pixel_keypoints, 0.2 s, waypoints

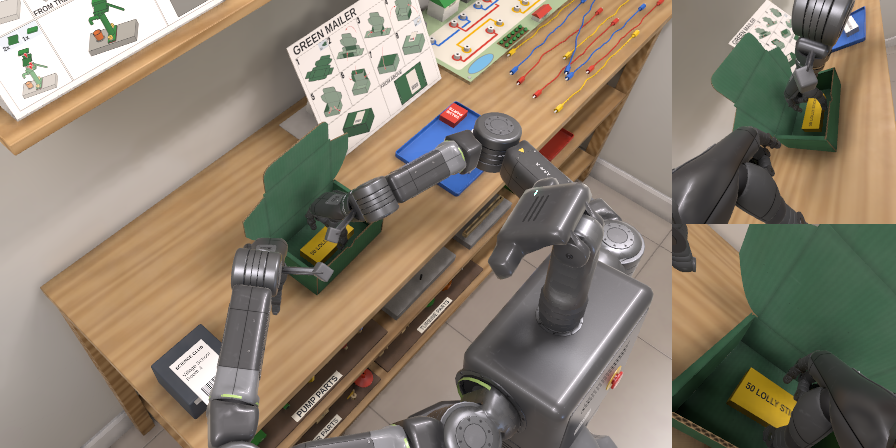R -20 23 1420, -2 59 81, -76 -53 37, 40, tips 15 9 124, 15 85 126, 6 44 73, -10 40 63, -22 39 58. L -109 105 1232, -2 59 81, -1 81 -59, 72, tips 15 12 123, 15 -106 124, 6 -43 74, -10 -40 66, -22 -39 59. Base. Camera 2018, 2 -59 -81

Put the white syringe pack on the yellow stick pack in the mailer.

R494437470503502472484482471t500500500i500500500m500500501r500500501l501500502 L437528500439612501442553498t500500500i500500500m500500500r500500500l500500500 B500500500
